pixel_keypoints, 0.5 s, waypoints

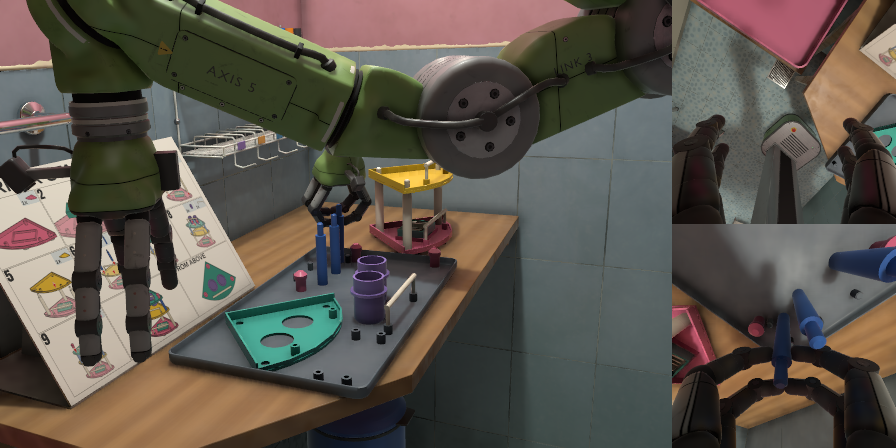R -4 -4 1219, -9 85 51, -90 14 -40, 13, tips 18 -16 131, 18 13 131, -18 7 128, -18 -7 128. L -174 73 556, 4 96 27, -10 -27 96, 126, tips 18 74 147, 18 -74 147, -18 -74 147, -18 74 147. Base. Camera 409, -4 -96 -27

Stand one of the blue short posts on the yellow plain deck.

R502388494501473492492475496t500502499i500498500m500504502r500496502 L282421501 B500500500
